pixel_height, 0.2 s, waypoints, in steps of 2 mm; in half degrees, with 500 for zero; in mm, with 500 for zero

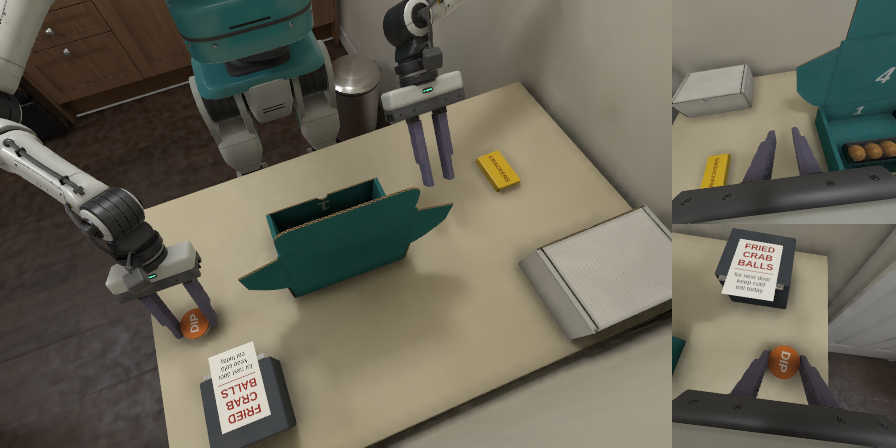R -298 648 118, 15 89 -43, -94 0 -34, 54. L 158 545 361, 25 71 -66, -94 0 -35, 30. Camera 1471, -5 90 44, 100 5 0

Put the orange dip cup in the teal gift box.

R194322413500500500498 L437175463
